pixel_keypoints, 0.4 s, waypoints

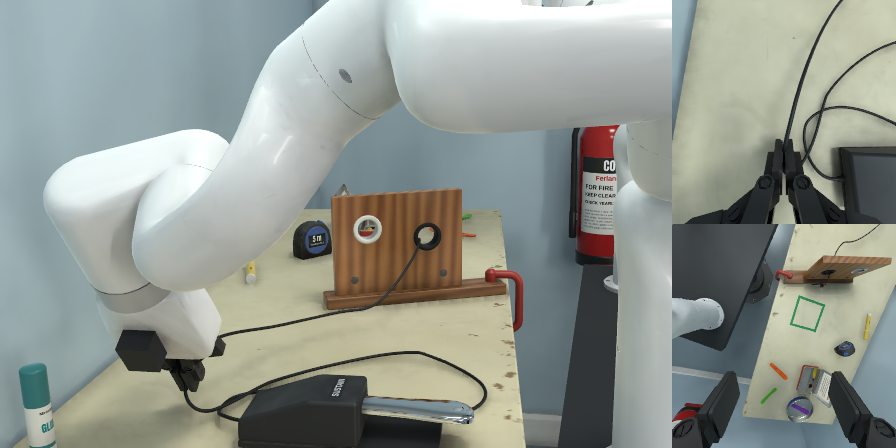R 292 -303 1297, -11 99 2, -98 -11 -14, 89. L -159 153 793, 15 68 72, 98 1 -21, 3. Camera 373, -4 -98 -22

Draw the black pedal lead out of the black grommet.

R674141500 L314611500378714495323711505
